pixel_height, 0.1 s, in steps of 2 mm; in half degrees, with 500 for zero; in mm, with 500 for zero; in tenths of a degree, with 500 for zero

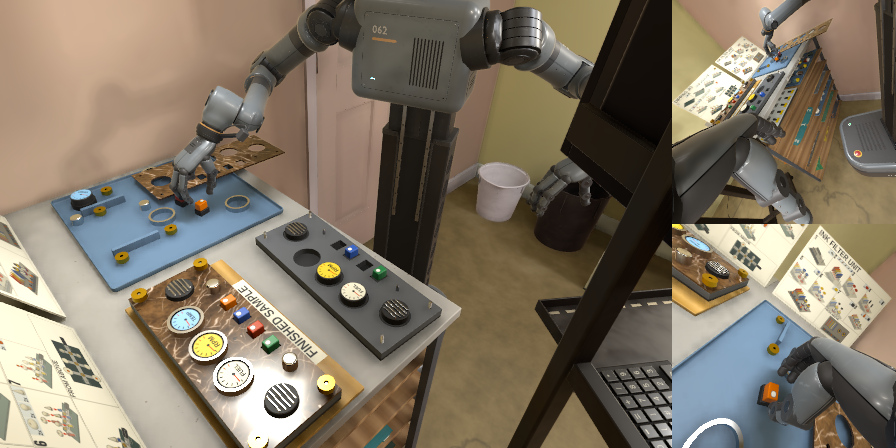R -328 593 911, 0 100 0, -77 0 -64, 39, tips 17 19 123, 26 75 125, 6 75 124, -13 40 67. L 496 531 800, 0 100 0, 100 0 8, 96, tips 17 13 122, 29 -106 123, 6 -107 125, -18 -107 121. Base. Camera 1533, 1 60 80, 100 -1 0

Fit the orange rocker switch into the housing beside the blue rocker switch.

R198193469500500500498t500502500i500498500m500498500r500500500 L559201501
